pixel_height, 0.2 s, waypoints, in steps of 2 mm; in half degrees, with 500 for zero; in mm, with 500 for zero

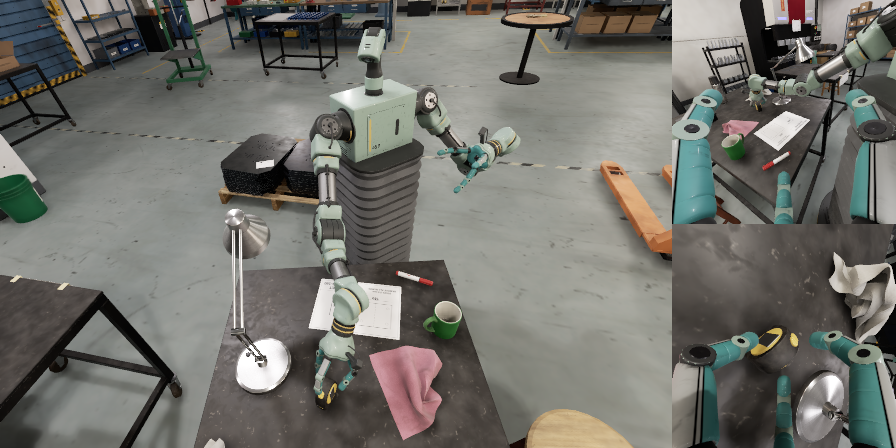R -81 892 376, -31 80 -51, -95 -30 11, 66, tips 0 -41 146, 36 20 146, -36 20 146. L 368 611 940, -84 11 -54, -53 -39 75, 142, tips 0 82 147, 71 -41 147, -71 -41 147. Camera 1819, -4 66 75, 100 6 0

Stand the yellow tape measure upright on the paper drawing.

R324388454501499500481t500504500i496498500m504498500 L456169604
